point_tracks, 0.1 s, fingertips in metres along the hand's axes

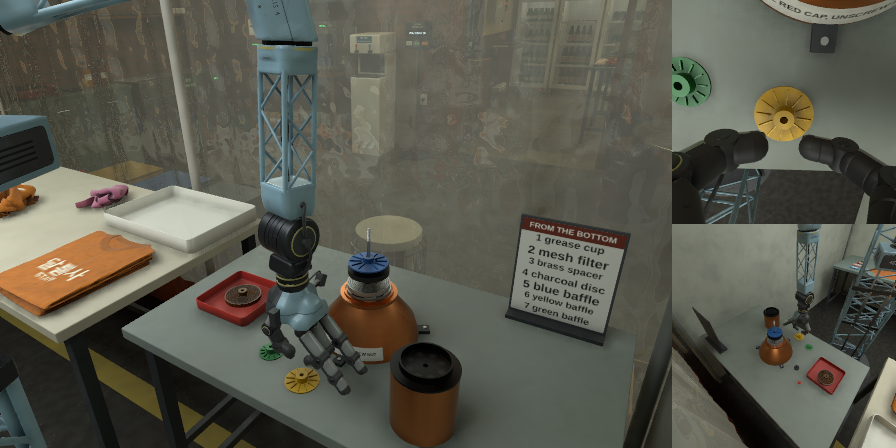R -72 270 940, 4 91 42, 83 21 -52, 25, tips 0 -26 158, 30 124 157, 0 23 160, -30 125 157. Camera 693, -3 -91 -42
0: (294.3, 308.2, 0.889)
1: (290.0, 354.2, 0.952)
2: (307.8, 362.3, 0.928)
3 thumb: (0.000, -0.026, 0.158)
4 index: (0.030, 0.124, 0.157)
5 middle: (0.000, 0.023, 0.160)
6 ring: (-0.030, 0.125, 0.157)

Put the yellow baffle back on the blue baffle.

0: (296.0, 319.6, 0.900)
1: (291.6, 364.4, 0.962)
2: (309.5, 372.7, 0.938)
3 thumb: (0.000, -0.026, 0.157)
4 index: (0.030, 0.124, 0.158)
5 middle: (0.000, 0.023, 0.159)
